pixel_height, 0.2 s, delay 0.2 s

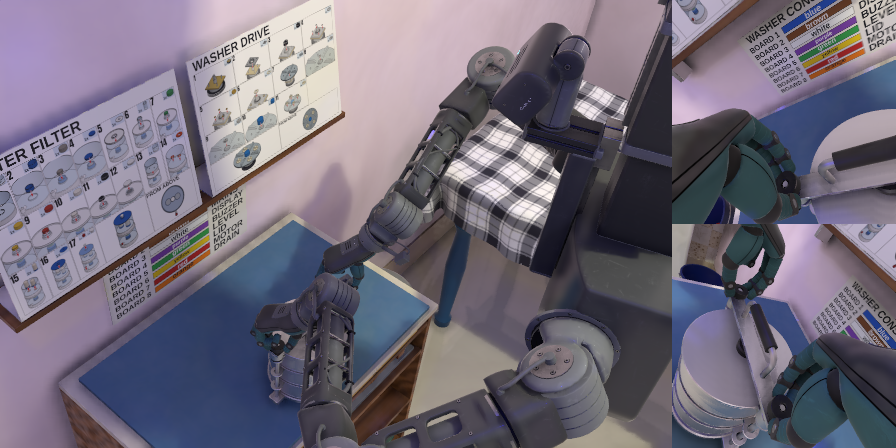R 88 1193 1067, 1 100 0, -99 1 -11, 20, tips 14 29 124, 24 65 125, 7 64 125, -10 40 63. L -33 1193 920, 0 100 -1, 94 0 -35, 20, tips 15 -30 124, 24 -65 125, 6 -65 125, -10 -40 64. Base. Camera 1390, 5 68 73, 100 -7 0

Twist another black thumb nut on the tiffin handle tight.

R339290197501595501485t503512497i499493498m499494498r500500495 L277343198501585500485t501488497i499505498m500506497r500500495 B500500500
